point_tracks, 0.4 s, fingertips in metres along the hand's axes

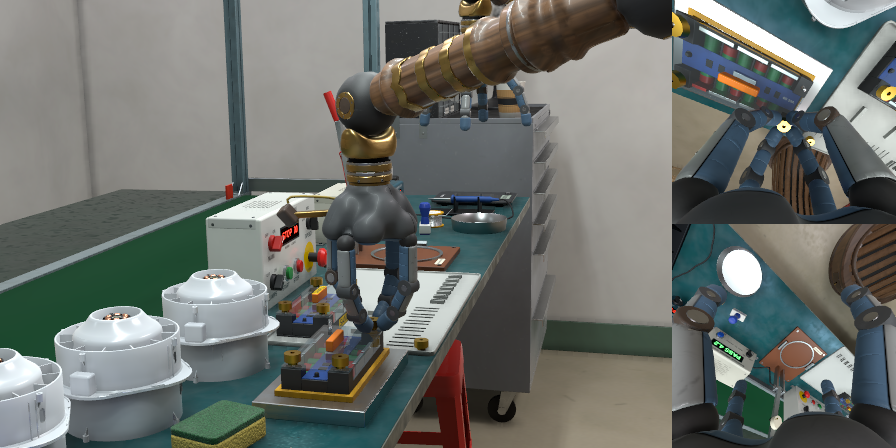R 299 -227 1976, 3 98 19, -32 18 -93, 195, tips 0 -110 179, 109 0 179, 0 109 179, -109 0 179. L 49 123 1230, 3 98 18, -81 -8 58, 16, tips 0 18 179, 18 0 179, -1 -17 179, -17 0 179. Base. Camera 426, -3 -98 -18
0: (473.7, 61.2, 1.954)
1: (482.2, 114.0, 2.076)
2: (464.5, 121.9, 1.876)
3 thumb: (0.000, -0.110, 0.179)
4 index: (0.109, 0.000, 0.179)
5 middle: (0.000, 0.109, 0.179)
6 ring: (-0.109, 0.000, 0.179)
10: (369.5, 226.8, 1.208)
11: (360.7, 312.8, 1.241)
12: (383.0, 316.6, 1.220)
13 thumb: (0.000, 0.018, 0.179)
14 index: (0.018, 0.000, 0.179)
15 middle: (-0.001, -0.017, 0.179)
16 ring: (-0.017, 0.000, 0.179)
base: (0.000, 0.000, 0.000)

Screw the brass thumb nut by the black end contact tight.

0: (473.8, 61.2, 1.954)
1: (482.2, 114.0, 2.076)
2: (464.5, 121.9, 1.876)
10: (370.2, 225.7, 1.208)
11: (356.5, 314.1, 1.230)
12: (387.5, 313.2, 1.230)
13 thumb: (0.000, 0.021, 0.179)
14 index: (0.021, 0.000, 0.179)
15 middle: (-0.001, -0.021, 0.179)
16 ring: (-0.021, 0.000, 0.179)
